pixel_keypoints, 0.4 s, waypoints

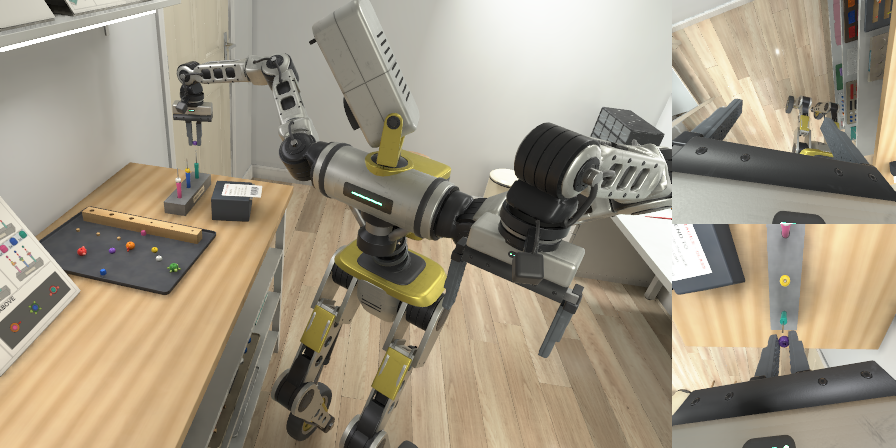R -442 -259 1454, -10 85 52, -99 -2 -16, 14. L 193 116 559, -10 85 52, -81 -37 46, 110. Base. Camera 742, 10 -85 -52

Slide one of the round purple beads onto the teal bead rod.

R358327504364383503355383504 B500500500
